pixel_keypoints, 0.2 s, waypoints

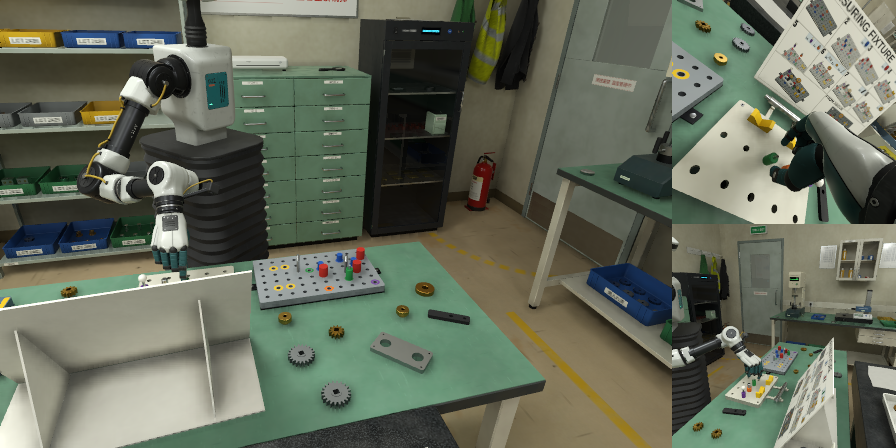R -360 111 991, -2 89 45, 27 44 -86, 22, tips 15 21 124, 15 72 125, 6 44 74, -10 40 66, -21 39 60. Base. Camera 624, 3 -89 -45

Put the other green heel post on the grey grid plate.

R342510508349570504348582510t500505500i500495500m500500500r500500500l500500500 B500500500
